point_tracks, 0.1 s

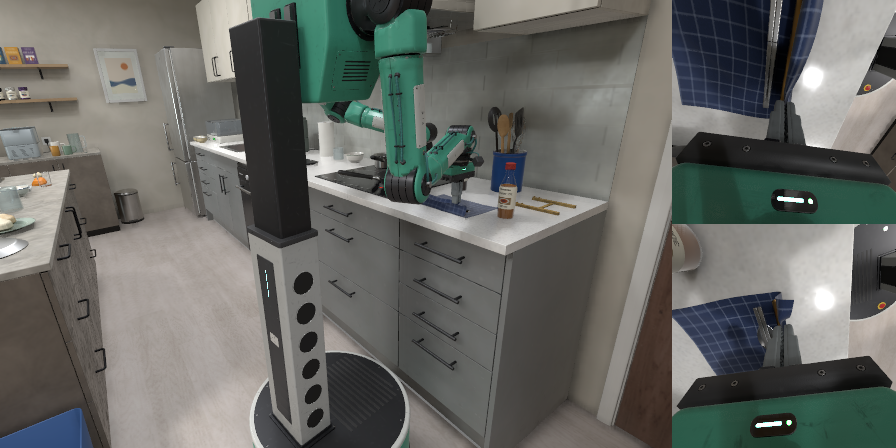R 406 -83 1226, 6 94 34, -85 22 -47, 2. L 325 -127 1364, 4 94 34, -86 21 -47, 2. Base. Camera 414, -5 -94 -34
0: (457.4, 163.2, 1.185)
1: (457.6, 197.9, 1.231)
2: (453.0, 199.1, 1.221)
10: (423.0, 157.3, 1.323)
11: (419.5, 189.8, 1.359)
12: (423.9, 188.8, 1.369)
base: (0.000, 0.000, 0.000)

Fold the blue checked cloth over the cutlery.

0: (463.6, 164.4, 1.202)
1: (463.7, 198.6, 1.249)
2: (458.9, 199.9, 1.237)
10: (429.4, 158.5, 1.340)
11: (425.5, 190.6, 1.376)
12: (430.3, 189.5, 1.387)
